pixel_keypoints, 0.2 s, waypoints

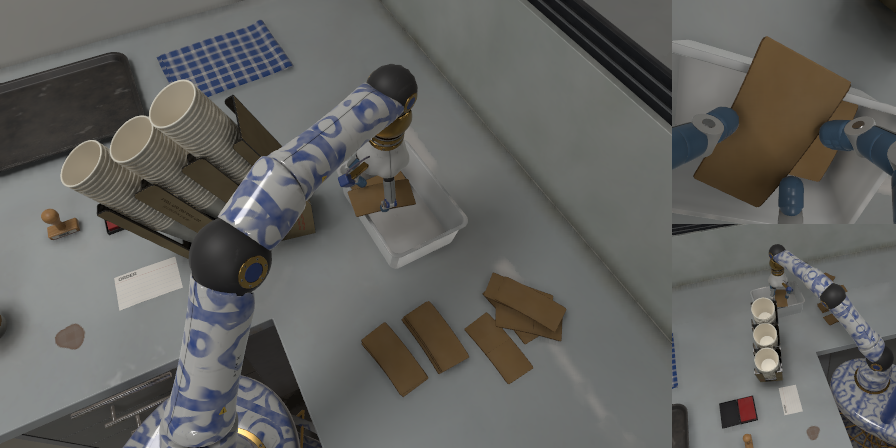R 82 -70 860, 1 48 88, -24 -85 47, 55, tips 0 -41 147, 25 20 145, -25 20 145. Base. Camera 831, -3 -52 -86

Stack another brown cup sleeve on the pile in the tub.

R543361530545436534532403522t500512497i496492497m504491497 B500500500
